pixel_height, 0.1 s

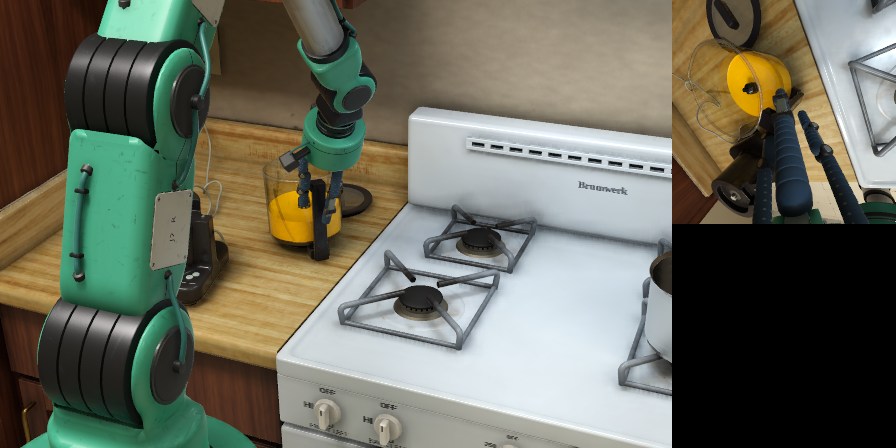R -49 794 1639, -15 90 41, 97 22 -11, 46. Camera 909, -1 45 89, 100 3 0

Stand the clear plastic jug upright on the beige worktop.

R322201122500500500500
